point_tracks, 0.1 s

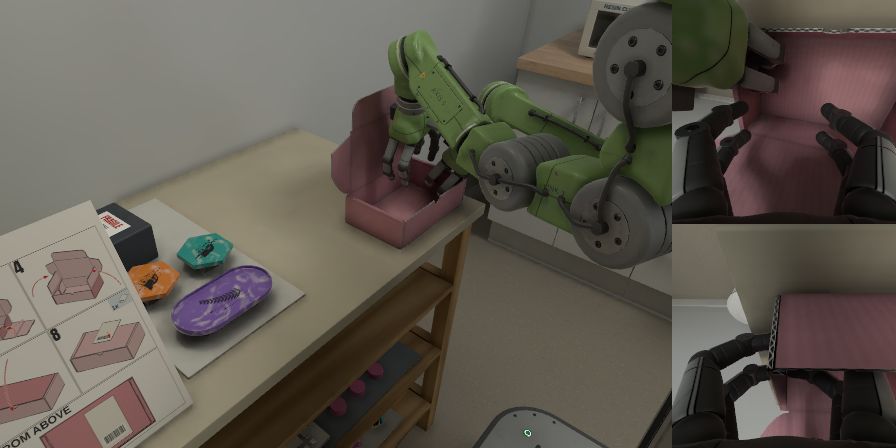R 232 -82 1157, -32 56 77, -66 45 -60, 6, tips 18 -12 128, 18 10 126, -18 9 130, -18 -12 128. L 159 -125 1084, 9 65 75, -64 62 -46, 78, tips 18 47 147, 18 -46 147, -18 -47 147, -18 47 147. Base. Camera 603, 1 -82 -57
0: (465.9, 150.9, 1.065)
1: (441.5, 184.1, 1.164)
2: (435.3, 188.9, 1.149)
3: (0.018, -0.012, 0.128)
4: (0.018, 0.010, 0.126)
5: (-0.018, 0.009, 0.130)
6: (-0.018, -0.012, 0.128)
10: (411.6, 117.8, 0.993)
11: (397.0, 177.2, 1.061)
12: (423.5, 150.9, 1.106)
13: (0.018, 0.047, 0.147)
14: (0.018, -0.046, 0.147)
15: (-0.018, -0.047, 0.147)
16: (-0.018, 0.047, 0.147)
base: (0.000, 0.000, 0.000)

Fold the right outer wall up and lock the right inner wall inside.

0: (466.1, 151.5, 1.067)
1: (441.1, 185.2, 1.165)
2: (436.3, 188.8, 1.153)
3: (0.018, -0.010, 0.127)
4: (0.018, 0.007, 0.124)
5: (-0.018, -0.003, 0.123)
6: (-0.018, -0.003, 0.125)
10: (412.1, 117.8, 0.995)
11: (397.5, 177.2, 1.063)
12: (424.0, 150.8, 1.107)
base: (0.000, 0.005, 0.000)
